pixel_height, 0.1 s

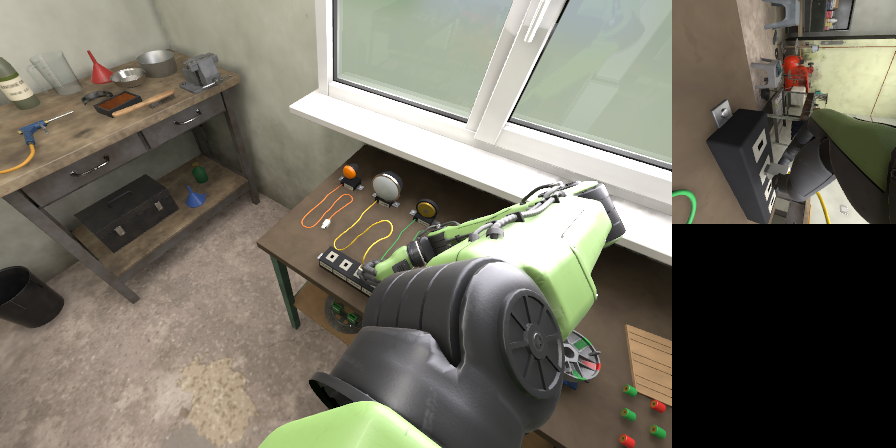R 75 676 409, -66 58 48, -59 0 -81, 3, tips 15 34 124, 16 60 126, 7 45 62, -10 43 56. Base. Head -54 50. Camera 742, 0 76 65, 100 0 0

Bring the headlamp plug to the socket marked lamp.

R363269065500501499497t501513496i502486495m500500500r500500500 B500500500
